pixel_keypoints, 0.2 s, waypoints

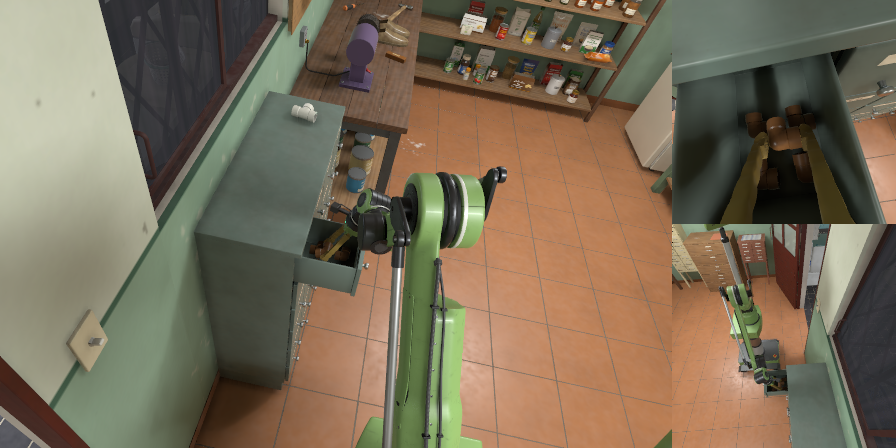R -27 80 1402, -52 52 67, 16 -72 68, 46. Camera 1151, 12 -66 -74

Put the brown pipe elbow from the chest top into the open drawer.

R509513510488551513491532508
